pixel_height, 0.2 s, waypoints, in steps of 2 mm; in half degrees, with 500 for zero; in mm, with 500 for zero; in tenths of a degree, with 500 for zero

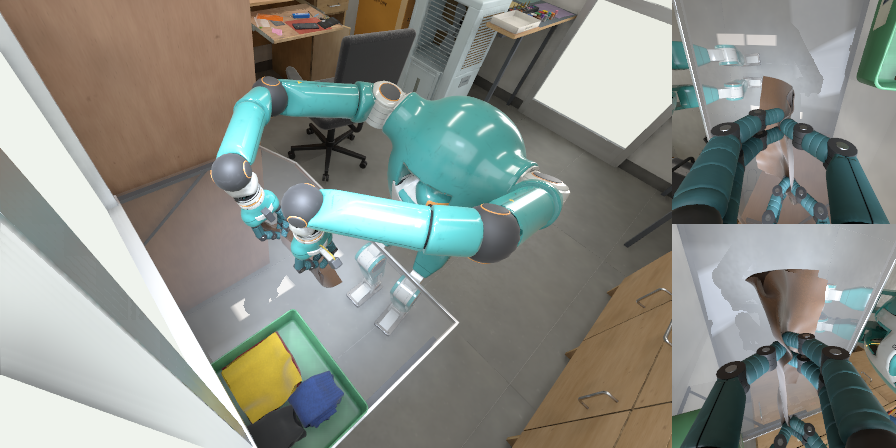R -65 655 480, 35 93 12, 64 -33 70, 0, tips 0 -6 146, 12 6 148, -12 4 147. L 32 630 383, 16 98 13, -75 21 -63, 0, tips 0 5 142, 12 -8 145, -12 -7 145. Base. Camera 1574, 9 78 62, 99 -12 0

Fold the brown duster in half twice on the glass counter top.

R283223473500504510500t500525485i500479489m500480489 L321255482499500501500t500486493i500515493m500513494 B500500500
